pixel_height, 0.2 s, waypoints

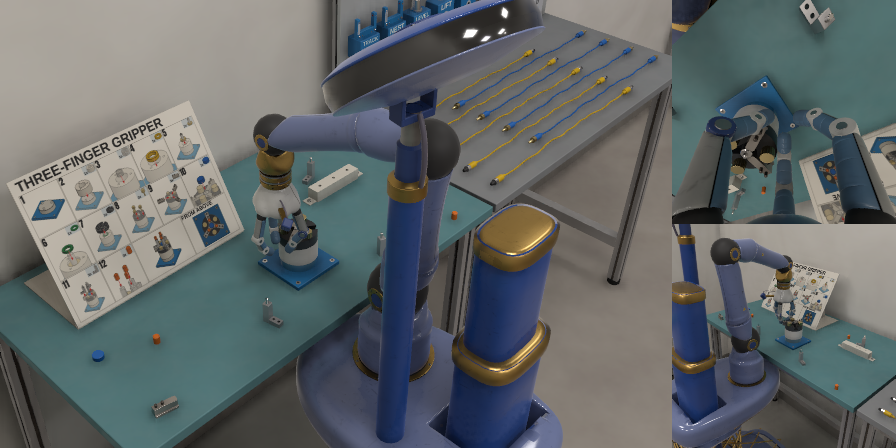R -104 1075 1342, 0 100 0, -97 0 25, 26, tips 0 -21 146, 17 11 146, -18 11 146. Base. Camera 1170, 1 61 80, 100 -1 0

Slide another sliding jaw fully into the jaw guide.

R276244096500500500499t500501500i500500500m501500500 B500500500
